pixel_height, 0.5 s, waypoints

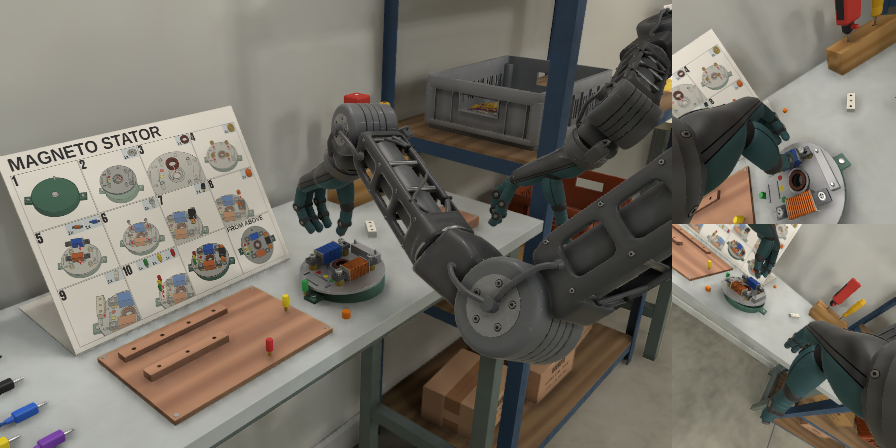R 305 421 923, 0 100 0, -77 0 64, 96, tips 15 -12 123, 21 106 124, 4 106 125, -13 107 122. L -2 438 965, 9 99 8, 68 0 -73, 23, tips 16 -31 122, 21 -67 124, 4 -69 124, -12 -71 121. Base. Camera 529, 0 41 91, 100 -1 0

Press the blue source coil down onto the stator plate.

R528227109 L331234075502507498509t499507502i500497501m500499501r500500500 B500500500
